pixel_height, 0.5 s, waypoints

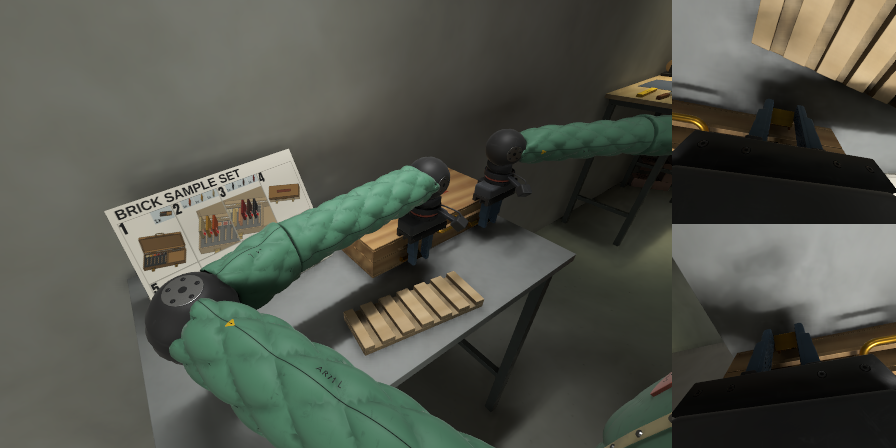R 394 526 765, 0 100 -1, -84 0 -54, 30. L 176 527 623, 0 100 0, -84 0 -54, 30. Camera 577, -3 56 83, 100 5 0

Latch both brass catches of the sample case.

R483212066500500501497 L413246066501500500497
